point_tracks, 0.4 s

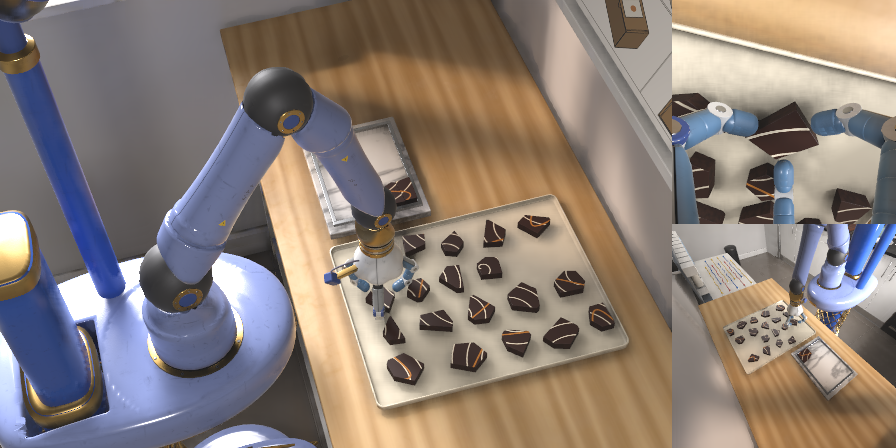R 81 132 1929, 8 64 77, 6 -77 63, 48, tips 0 -32 133, 28 16 133, -28 16 132. Base. Camera 2428, -8 -63 -77
0: (376.7, 255.1, 1.837)
1: (379.5, 311.5, 1.907)
2: (380.6, 280.7, 1.950)
3: (0.000, -0.032, 0.133)
4: (0.028, 0.016, 0.133)
5: (-0.028, 0.016, 0.132)
base: (0.000, 0.000, 0.000)

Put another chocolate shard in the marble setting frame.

0: (376.7, 255.1, 1.837)
1: (379.6, 309.2, 1.910)
2: (380.5, 282.9, 1.947)
3: (0.000, -0.028, 0.133)
4: (0.024, 0.014, 0.132)
5: (-0.023, 0.013, 0.132)
